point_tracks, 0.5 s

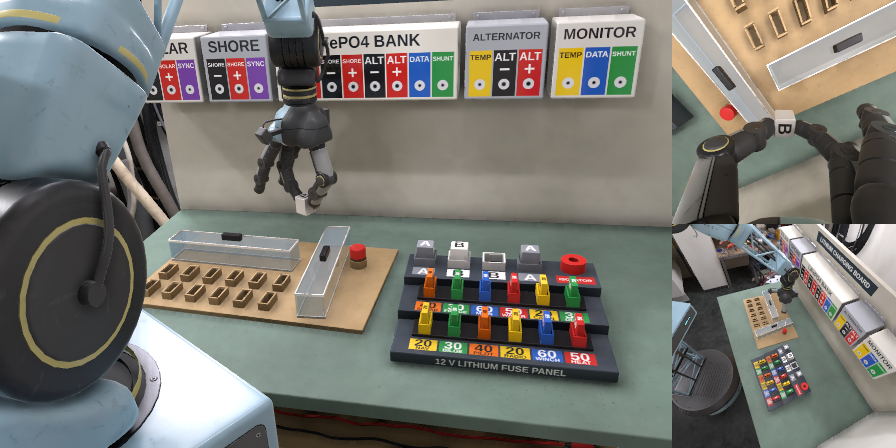R -57 -56 1093, 3 90 44, -71 -29 64, 20, tips 0 -22 174, 30 102 173, 0 21 177, -30 99 174. Camera 527, -6 -91 -41
0: (301.0, 131.7, 1.041)
1: (312.0, 196.0, 1.080)
2: (297.5, 190.6, 1.106)
3: (0.000, -0.022, 0.174)
4: (0.030, 0.102, 0.173)
5: (0.000, 0.021, 0.177)
6: (-0.030, 0.099, 0.174)

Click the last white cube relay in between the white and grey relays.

0: (360.9, 131.7, 0.978)
1: (365.8, 199.4, 1.020)
2: (359.3, 194.3, 1.042)
3: (0.000, 0.013, 0.156)
4: (0.030, 0.094, 0.176)
5: (0.000, -0.031, 0.143)
6: (-0.030, 0.094, 0.176)
